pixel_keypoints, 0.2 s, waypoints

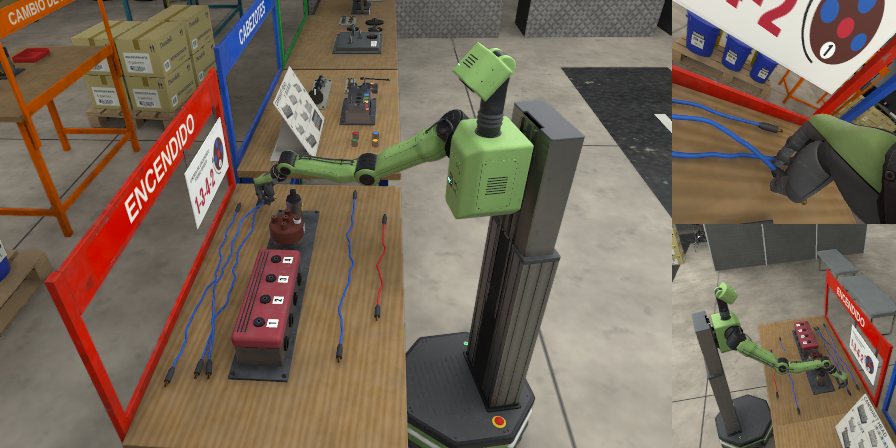R -265 -89 1986, -1 78 63, -85 -34 41, 9, tips 17 32 125, 24 56 126, 3 55 125, -12 51 121. Base. Camera 1149, -3 -81 -59

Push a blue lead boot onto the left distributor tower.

R427417482428460482424458480t502535484i495479490m501491495r500496498
